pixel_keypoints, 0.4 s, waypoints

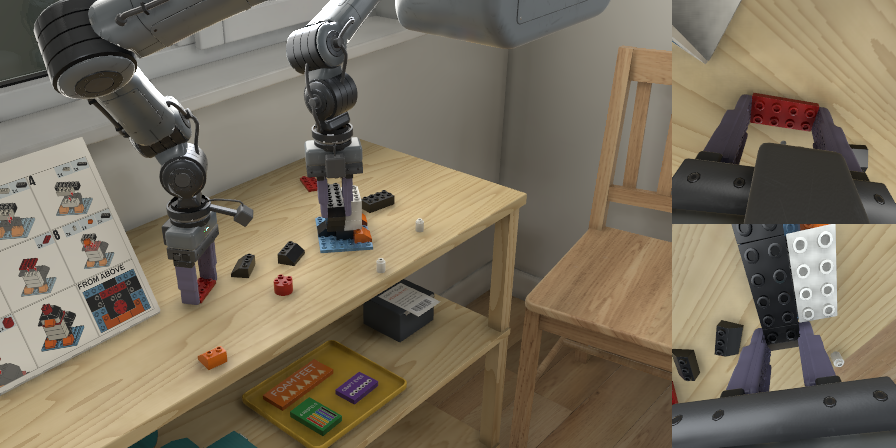R 0 -29 1418, 4 88 47, 100 -8 6, 30. L -227 101 1333, 3 88 47, 26 -46 85, 63. Base. Camera 719, -3 -88 -47

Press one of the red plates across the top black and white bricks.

R496381501482476500516473500 L355495500372573497354608503 B500500500
